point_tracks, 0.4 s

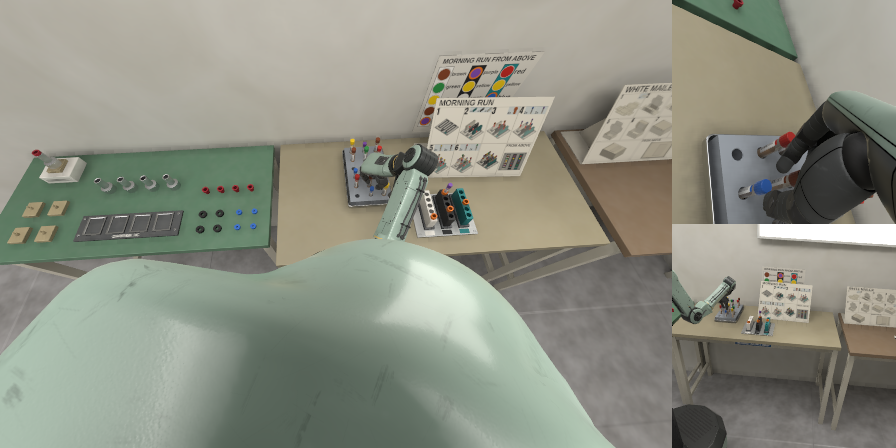R 134 -147 887, 10 30 95, -79 -55 26, 11, tips 19 35 149, 21 78 150, 8 53 90, -13 48 79. Base. Camera 853, 0 -43 -90
0: (373.5, 164.8, 0.773)
1: (375.7, 184.5, 0.883)
2: (368.5, 180.1, 0.891)
3: (0.019, 0.035, 0.149)
4: (0.021, 0.078, 0.150)
5: (0.008, 0.053, 0.090)
6: (-0.013, 0.048, 0.079)
base: (0.000, 0.000, 0.000)

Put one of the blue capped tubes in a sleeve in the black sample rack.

0: (372.3, 170.3, 0.798)
1: (373.5, 188.0, 0.909)
2: (368.6, 185.0, 0.915)
3: (0.019, 0.042, 0.149)
4: (0.021, 0.070, 0.150)
6: (-0.013, 0.048, 0.080)
